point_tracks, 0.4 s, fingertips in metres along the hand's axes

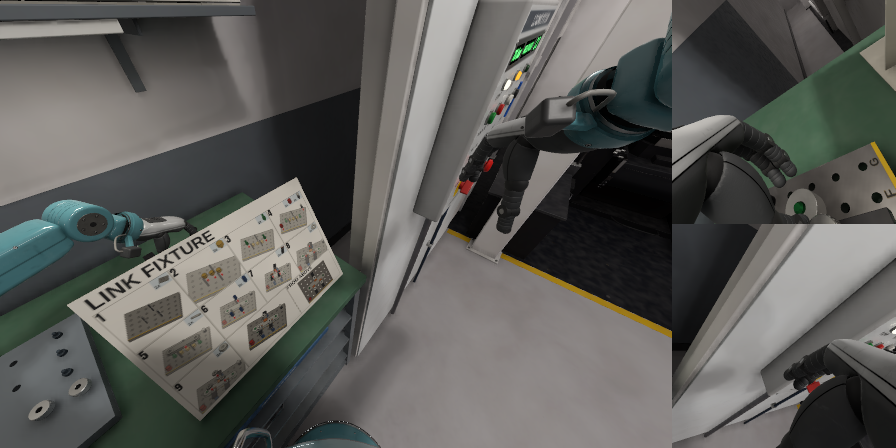R 218 -41 329, 0 72 69, 3 -69 72, 96, tips 15 -12 123, 21 106 124, 4 106 125. L -403 70 599, 0 72 69, -35 65 -67, 35, tips 12 -22 124, 23 -73 126, 7 -72 125. Base. Camera 556, 0 -72 -69
0: (533.8, 106.9, 0.246)
1: (503.8, 222.5, 0.287)
2: (467.7, 174.0, 0.371)
3 thumb: (0.015, -0.012, 0.123)
4 index: (0.021, 0.106, 0.124)
5 middle: (0.004, 0.106, 0.125)
10: (160.0, 216.0, 0.515)
11: (175.7, 257.1, 0.580)
12: (192.4, 242.0, 0.617)
13 thumb: (0.012, -0.022, 0.124)
14 index: (0.023, -0.073, 0.126)
15 middle: (0.007, -0.072, 0.125)
base: (0.000, 0.000, 0.000)

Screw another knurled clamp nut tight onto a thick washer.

0: (534.3, 106.8, 0.245)
1: (504.1, 222.6, 0.287)
2: (467.9, 174.0, 0.370)
10: (162.3, 223.8, 0.497)
11: (178.3, 265.3, 0.562)
12: (195.3, 249.2, 0.599)
13 thumb: (0.018, -0.022, 0.124)
